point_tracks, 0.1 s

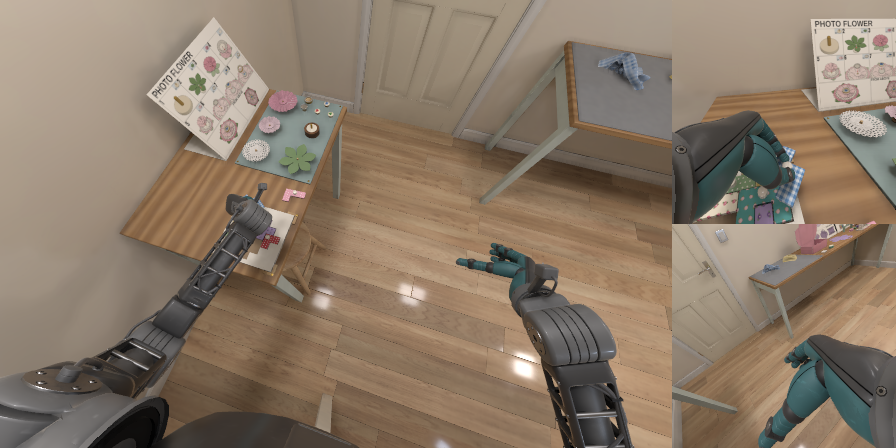R 323 70 545, -46 -25 86, 89 -20 41, 96, tips 15 -12 123, 21 106 124, 4 106 125, -13 107 122. L -288 -78 821, 12 -14 98, 97 20 -9, 3, tips 15 -34 125, 16 -59 126, 7 -44 67, -10 -41 60. Base. Camera 1576, 0 -39 -92
0: (542.6, 277.9, 0.442)
1: (461.7, 261.3, 0.520)
2: (495.0, 247.9, 0.569)
3: (0.015, -0.012, 0.123)
4: (0.021, 0.106, 0.124)
5: (0.004, 0.106, 0.125)
6: (-0.013, 0.107, 0.122)
10: (230.4, 201.7, 0.703)
11: (252.8, 200.6, 0.820)
12: (246.4, 199.2, 0.822)
13: (0.015, -0.034, 0.125)
14: (0.016, -0.059, 0.126)
15: (0.007, -0.044, 0.067)
16: (-0.010, -0.041, 0.060)
base: (0.000, 0.000, 0.000)

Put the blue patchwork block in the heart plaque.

0: (542.4, 278.0, 0.442)
1: (461.5, 261.3, 0.521)
2: (494.9, 248.0, 0.569)
10: (226.3, 207.0, 0.697)
11: (251.8, 206.4, 0.812)
12: (246.6, 204.3, 0.815)
13: (0.016, -0.040, 0.123)
14: (0.017, -0.053, 0.125)
15: (0.006, -0.045, 0.067)
